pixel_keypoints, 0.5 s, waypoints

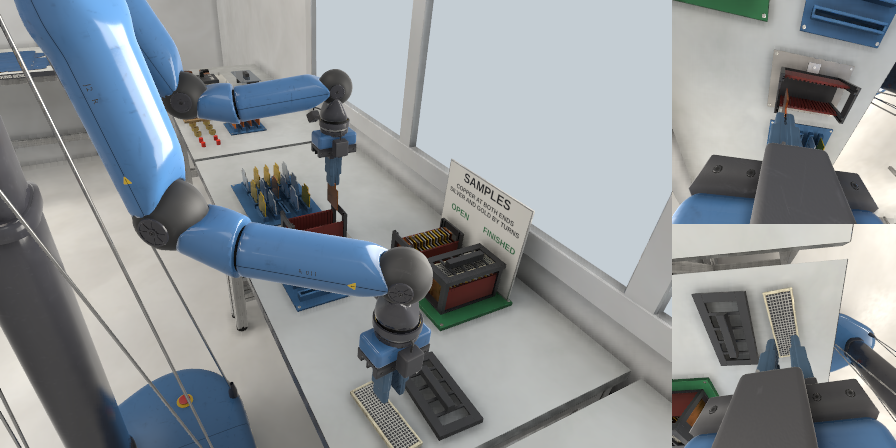R 83 254 708, -2 84 54, -86 27 -44, 20. L -8 -110 1110, -3 84 54, -91 21 -36, 2. Base. Camera 1478, 2 -84 -54

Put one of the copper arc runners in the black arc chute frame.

R558660500562732500541750500 L499375500496445500501443498 B500500500
